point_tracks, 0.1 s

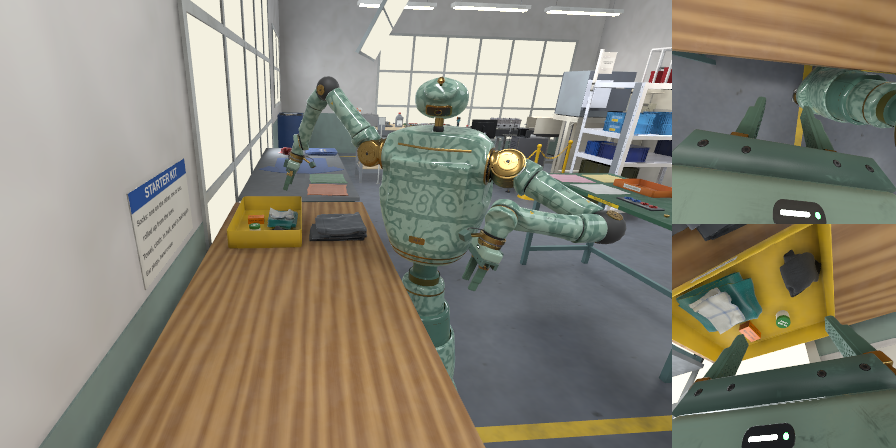R -226 -186 1707, -33 88 35, -6 35 -94, 108. L 385 164 1042, -29 88 36, 5 -36 93, 50. Base. Camera 1518, 2 -93 -36
0: (294.6, 159.6, 1.666)
1: (289.5, 180.3, 1.767)
2: (284.6, 186.9, 1.647)
10: (487.5, 243.9, 0.998)
11: (465.4, 274.0, 1.074)
12: (472.6, 286.3, 1.009)
base: (0.000, 0.000, 0.000)

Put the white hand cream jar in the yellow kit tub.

done
